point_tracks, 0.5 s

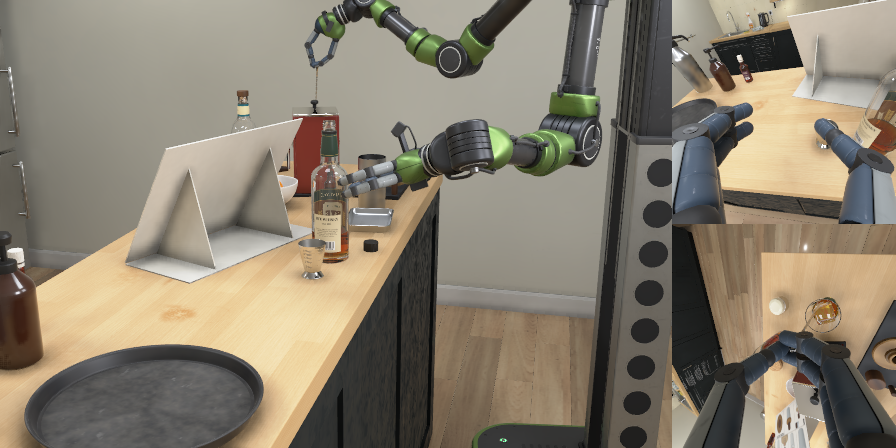R -63 -480 2397, -41 86 30, 91 42 5, 0, tips 0 -4 144, 12 3 146, -12 3 146. L 30 -68 1474, -94 30 19, 18 -3 98, 68, tips 0 43 145, 12 -42 147, -12 -42 146. Base. Camera 1491, -1 -96 -29
0: (330.3, 23.8, 2.362)
1: (310.6, 60.1, 2.397)
2: (316.7, 62.9, 2.398)
3: (0.000, -0.004, 0.144)
4: (0.012, 0.003, 0.146)
5: (-0.012, 0.003, 0.146)
10: (414.1, 165.4, 1.452)
11: (355.3, 186.3, 1.517)
12: (347.4, 185.8, 1.431)
13: (0.000, 0.043, 0.145)
14: (0.012, -0.042, 0.147)
15: (-0.012, -0.042, 0.146)
base: (0.000, 0.000, 0.000)

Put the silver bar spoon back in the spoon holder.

0: (330.1, 23.9, 2.362)
1: (310.4, 60.2, 2.397)
2: (316.5, 63.0, 2.398)
3: (0.000, 0.001, 0.142)
4: (0.012, -0.001, 0.144)
5: (-0.012, -0.002, 0.144)
10: (414.4, 165.2, 1.452)
11: (355.5, 186.1, 1.518)
12: (347.7, 185.5, 1.431)
14: (0.012, -0.043, 0.147)
15: (-0.012, -0.041, 0.146)
base: (0.000, 0.000, 0.001)
